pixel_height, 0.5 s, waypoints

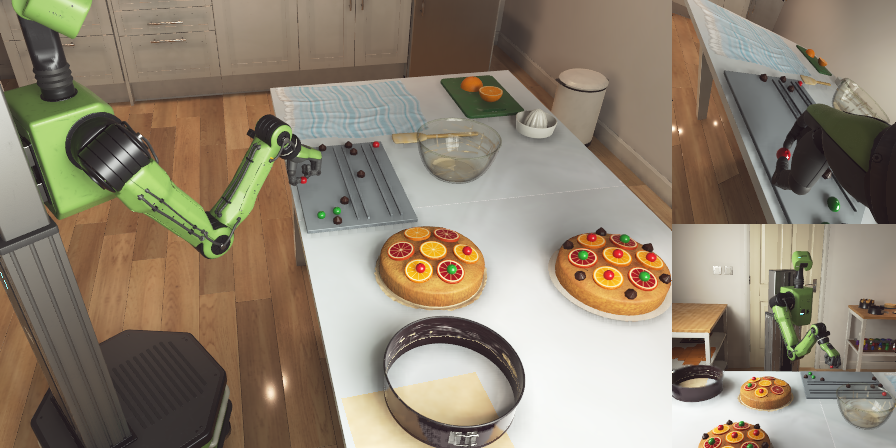R -85 866 1325, 1 100 0, 68 -1 73, 7, tips 18 30 106, 18 60 108, 6 43 67, -10 41 60. Base. Camera 907, 0 61 80, 100 0 0

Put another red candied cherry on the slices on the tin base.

R324174100496528496496t500502499i501496498m500500500r500500500 B500500500
